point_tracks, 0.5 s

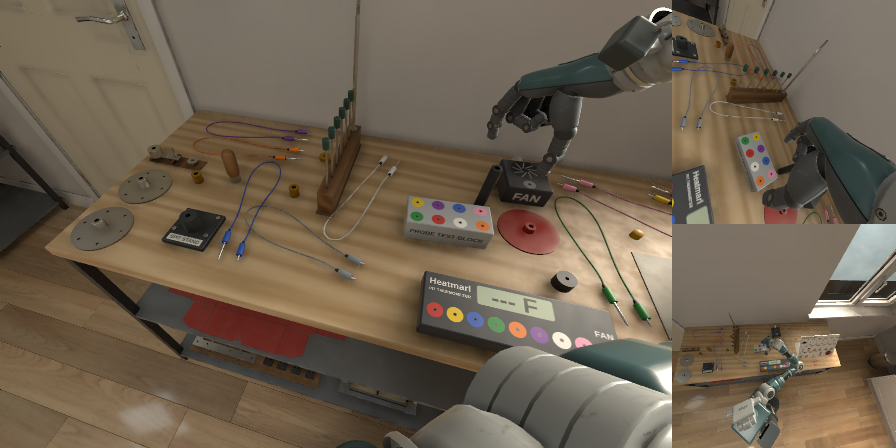R 257 -108 433, -2 66 75, -44 -68 59, 52, tips 15 1 124, 15 92 125, 6 44 75, -10 40 66, -22 39 60. Base. Camera 529, 0 -66 -76
0: (566.1, 55.0, 0.343)
1: (538.1, 160.6, 0.412)
2: (497.7, 133.4, 0.454)
3: (0.015, 0.001, 0.124)
4: (0.015, 0.092, 0.125)
5: (0.006, 0.044, 0.075)
6: (-0.010, 0.040, 0.066)
7: (-0.022, 0.039, 0.060)
base: (0.000, 0.000, 0.000)

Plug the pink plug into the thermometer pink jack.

0: (605.4, 71.9, 0.406)
1: (558.0, 155.8, 0.483)
2: (543.6, 141.0, 0.509)
3: (0.017, 0.023, 0.106)
4: (0.017, 0.068, 0.107)
5: (0.006, 0.043, 0.075)
